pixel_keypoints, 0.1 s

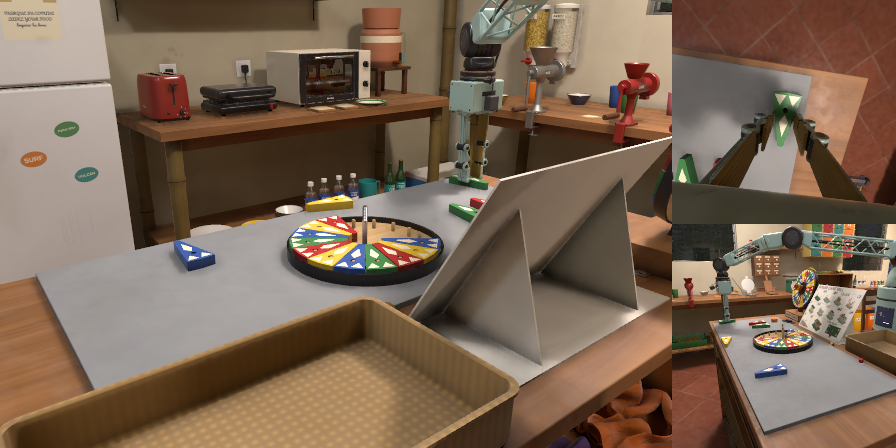R 364 -143 1497, 1 94 34, 80 -21 56, 40. Base. Camera 431, -1 -94 -34

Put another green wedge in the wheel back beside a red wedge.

R636342493626411495638407491
